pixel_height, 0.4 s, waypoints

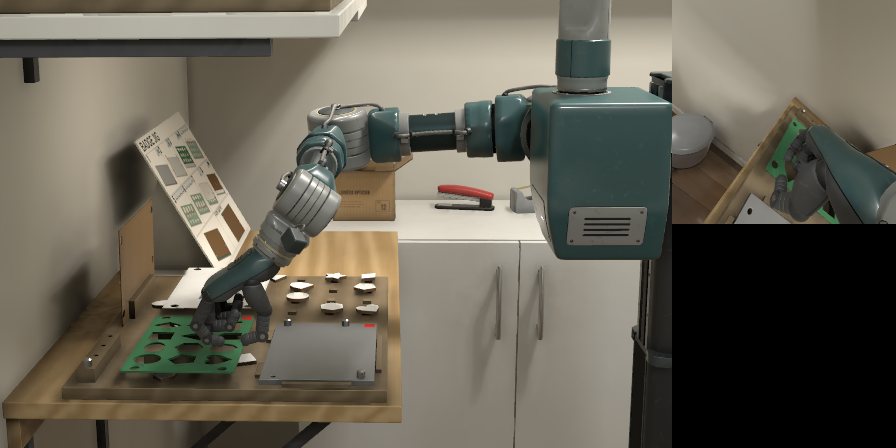R -144 505 1443, 1 100 0, -100 1 -5, 10, tips 18 29 107, 17 65 108, 7 44 74, -10 40 66, -21 40 59. Base. Camera 571, 0 23 97, 100 1 0

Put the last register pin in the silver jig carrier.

R108342071500492501501t500500500i500500501m500500500r500500500l500500500 B500500500
